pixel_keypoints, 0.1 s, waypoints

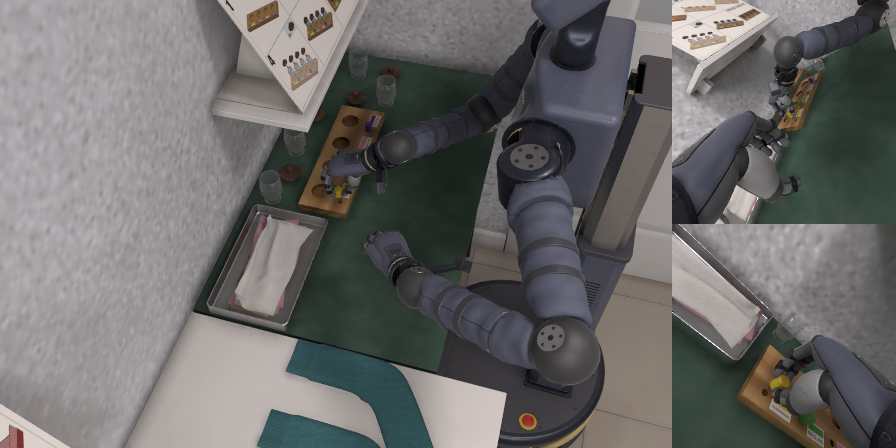R 7 -79 1717, -12 52 85, -97 -26 2, 11, tips 15 34 124, 24 59 125, 6 61 125, -10 43 56, -22 42 51. L 112 74 1477, -6 32 95, 31 91 -29, 40, tips 15 -19 124, 21 -74 125, 4 -74 126, -13 -75 122, -28 -77 110. Base. Camera 1372, -5 -61 -79

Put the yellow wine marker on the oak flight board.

R510409504507455504499452503t501517494i498492497m500492497r500500500l501499501 L562527500558571501550534499t500499500i500501500m500500500l500500500 B500500500
